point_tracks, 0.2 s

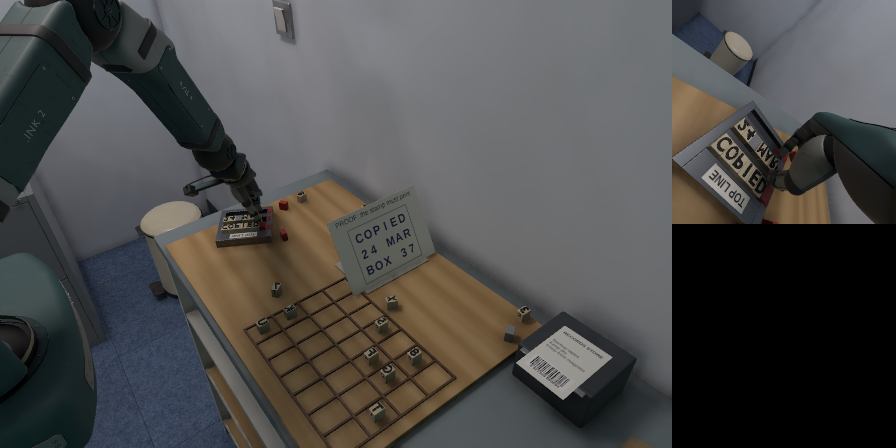R -178 -29 1093, 33 79 52, -7 -53 84, 12, tips 15 28 124, 15 67 126, 6 43 72. Base. Camera 655, -6 -81 -58
0: (233.3, 165.5, 1.030)
1: (256.1, 214.0, 1.080)
2: (257.1, 206.7, 1.107)
3: (0.015, 0.028, 0.124)
4: (0.015, 0.067, 0.126)
5: (0.006, 0.043, 0.072)
base: (0.000, 0.000, 0.000)

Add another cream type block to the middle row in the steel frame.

0: (233.8, 163.9, 1.012)
1: (259.8, 213.4, 1.056)
2: (260.2, 203.6, 1.093)
3: (0.015, 0.017, 0.125)
4: (0.015, 0.069, 0.126)
5: (0.006, 0.043, 0.074)
